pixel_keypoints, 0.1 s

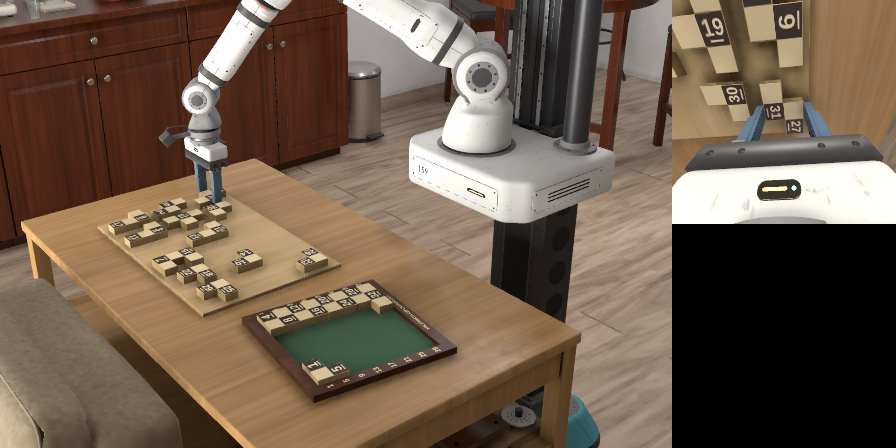R -281 -70 2031, 2 90 43, -60 -33 73, 55. Base. Camera 835, -2 -90 -43

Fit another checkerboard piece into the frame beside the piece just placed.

R369374499381456501366443498 B500500500
